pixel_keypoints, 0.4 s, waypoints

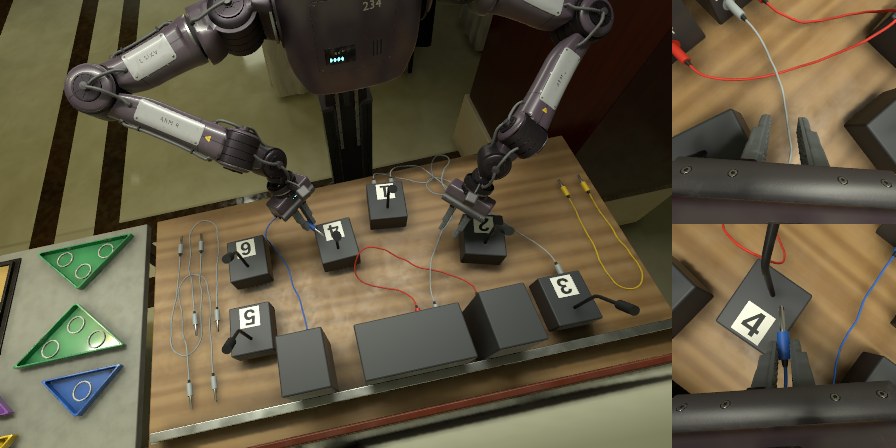R -72 -3 958, 37 64 67, -60 72 -35, 13. L 292 13 959, -27 73 63, -78 -55 29, 28. Base. Camera 976, -9 -46 -88

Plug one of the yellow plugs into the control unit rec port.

R456484382474528403467536407 L669421506632457520640476518 B500500500
